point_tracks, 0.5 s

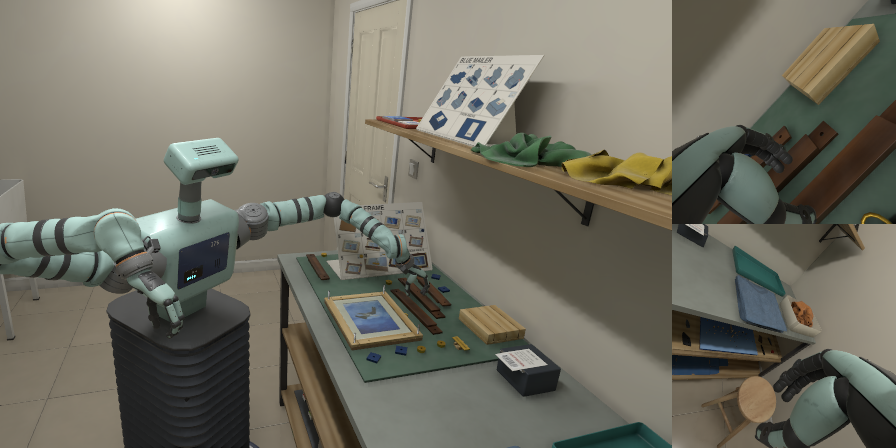R -329 197 853, -5 94 33, 85 21 -48, 33, tips 13 17 105, 20 62 105, 6 62 105. L 281 241 1566, -7 94 32, -94 4 -35, 46, tips 13 -10 104, 20 -69 105, 6 -69 105. Base. Camera 1635, 5 -94 -33
0: (158.6, 269.0, 0.814)
1: (154.3, 321.7, 0.866)
2: (172.8, 330.6, 0.841)
3: (0.013, 0.017, 0.105)
4: (0.020, 0.062, 0.105)
5: (0.006, 0.062, 0.105)
10: (419.5, 260.2, 1.528)
11: (406.6, 292.5, 1.554)
12: (423.0, 290.7, 1.577)
13: (0.013, -0.010, 0.104)
14: (0.020, -0.069, 0.105)
15: (0.006, -0.069, 0.105)
base: (0.000, 0.000, 0.000)

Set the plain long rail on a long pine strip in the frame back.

0: (158.2, 269.2, 0.814)
1: (154.0, 321.8, 0.865)
2: (172.4, 330.7, 0.840)
3: (0.013, 0.017, 0.104)
5: (0.006, 0.061, 0.105)
10: (419.2, 262.1, 1.531)
11: (407.1, 294.4, 1.559)
12: (423.5, 292.1, 1.582)
14: (0.020, -0.068, 0.105)
